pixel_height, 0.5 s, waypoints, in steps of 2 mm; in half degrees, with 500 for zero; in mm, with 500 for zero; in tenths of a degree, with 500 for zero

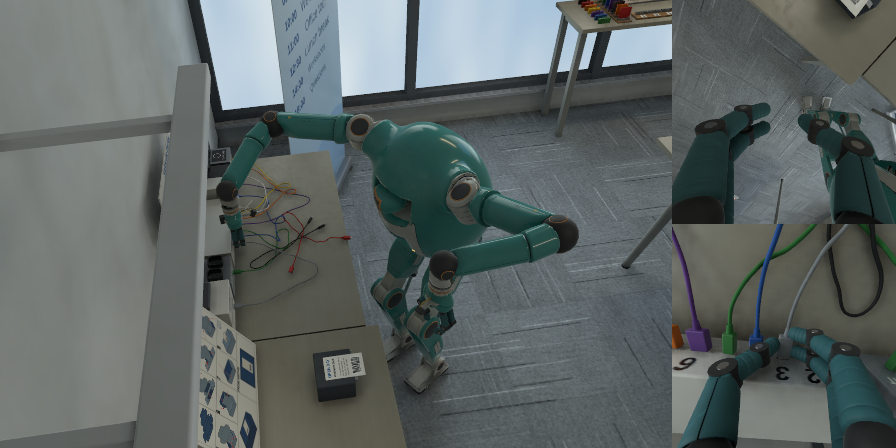R -424 1516 1534, 0 100 0, 30 0 -95, 9, tips 0 -13 146, 12 13 147, -12 14 147. L 201 1326 1004, -4 100 4, -63 -5 78, 30, tips 0 24 145, 12 -23 146, -12 -23 146. Base. Camera 2312, -3 69 73, 100 5 0

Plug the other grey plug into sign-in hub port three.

R234240398501500502491t500512495i500490496m500489496 L432321493500500500499t500500500i500500500m500499500 B500500500
